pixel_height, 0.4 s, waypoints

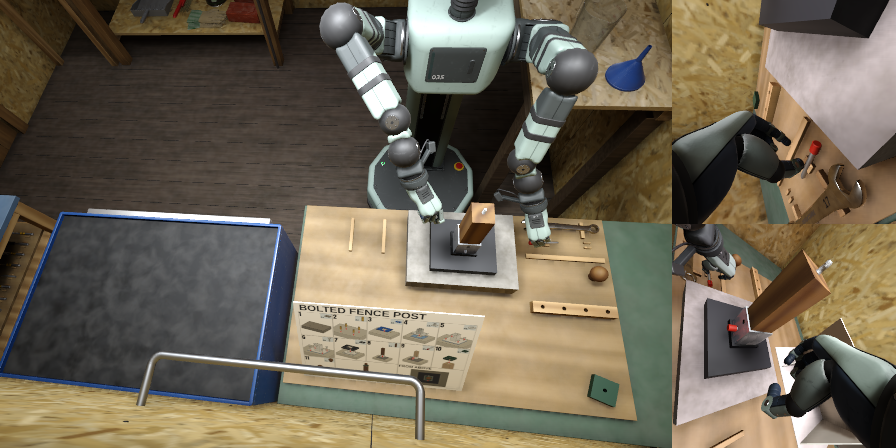R 149 909 402, -1 100 0, 56 0 -83, 20, tips 14 17 90, 14 62 92, 5 36 62, -8 34 56. L 481 1074 386, 46 89 -1, 4 -1 100, 13, tips 12 -22 104, 13 -57 105, 5 -36 63, -8 -34 55. Base. Camera 1136, -8 92 39, 100 9 0

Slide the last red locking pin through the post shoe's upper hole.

R425213227500500500499t500500500i500500500m500500500r500500499 L531241023500500502501t499501500i500500500m500500499r500500500 B500500500
